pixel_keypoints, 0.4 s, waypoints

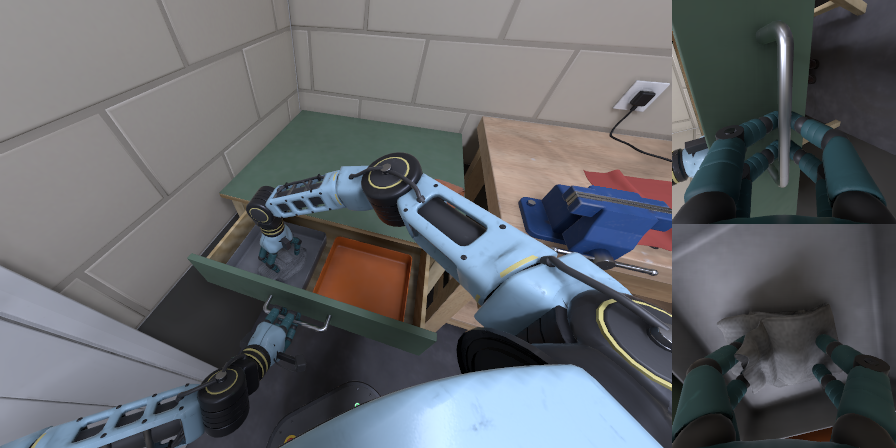R -163 101 698, 0 65 76, 65 -58 50, 62, tips 18 -38 132, 19 41 131, -19 41 131, -19 -37 132. L -114 227 564, 26 -20 94, -18 95 25, 0, tips 18 6 131, 19 -7 130, -19 -6 130, -19 6 130. Base. Head -24 49. Camera 627, 0 -66 -75

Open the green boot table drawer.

R436499459430555457457524472t500490499i500507500m500512499r500489498 L425689499452641499453631499t500493496i500512494m500512494r500489494 B500500500
